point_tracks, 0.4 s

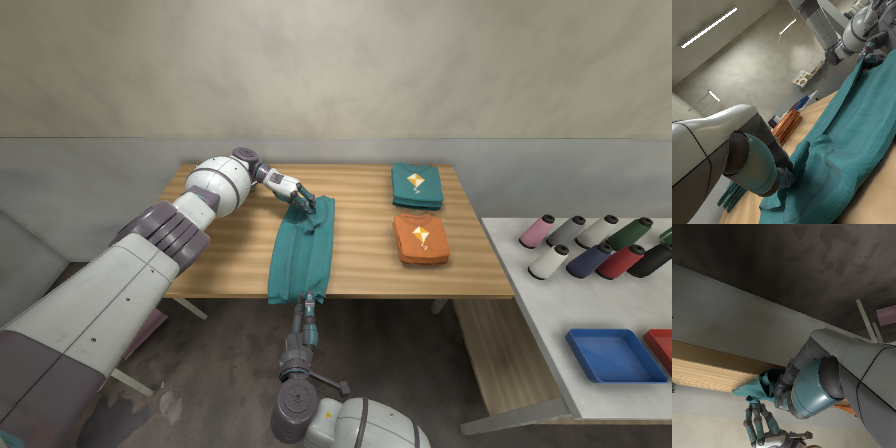R -73 201 694, 10 -90 42, -30 38 88, 0, tips 21 49 154, 31 61 154, 6 61 155. L -97 -54 889, 58 55 60, -71 -1 70, 0, tips 20 -47 154, 28 -64 155, 6 -59 153. Base. Head 0 48. Camera 671, 0 -67 -74
0: (300.7, 348.2, 0.644)
1: (308.4, 297.9, 0.685)
2: (306.8, 298.9, 0.703)
3: (0.021, 0.049, 0.154)
4: (0.031, 0.061, 0.154)
5: (0.006, 0.061, 0.155)
10: (282.0, 184.7, 0.817)
11: (304.8, 207.4, 0.896)
12: (308.6, 207.2, 0.882)
13: (0.020, -0.047, 0.154)
14: (0.028, -0.064, 0.155)
15: (0.006, -0.059, 0.153)
base: (0.000, 0.000, 0.000)
head: (0.000, 0.837)

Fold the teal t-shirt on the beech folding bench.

0: (300.4, 348.9, 0.647)
1: (307.2, 298.7, 0.688)
2: (306.1, 299.7, 0.705)
3: (0.025, 0.079, 0.141)
4: (0.028, 0.041, 0.145)
5: (0.006, 0.051, 0.149)
10: (280.4, 185.9, 0.820)
11: (303.5, 208.2, 0.899)
12: (307.2, 208.0, 0.885)
13: (0.025, -0.077, 0.141)
14: (0.029, -0.042, 0.146)
15: (0.006, -0.052, 0.149)
